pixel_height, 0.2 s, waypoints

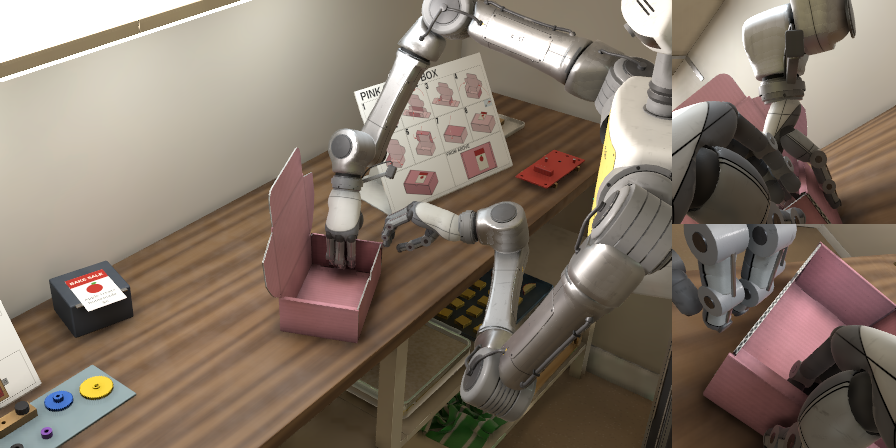R 46 1033 1570, 3 99 12, -21 13 -97, 4, tips 17 40 133, 24 61 135, 5 60 132, -11 60 129. L 141 969 1540, -61 77 18, 73 64 -24, 13, tips 16 -37 133, 24 -66 135, 6 -66 135, -11 -67 131. Base. Camera 1063, 1 52 86, 100 -2 0

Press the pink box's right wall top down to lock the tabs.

R348258030500500500496t492527488i499491497m500491495r500497499 L396241095500500500503t500502501i500500500m500498500r500500500 B500500500
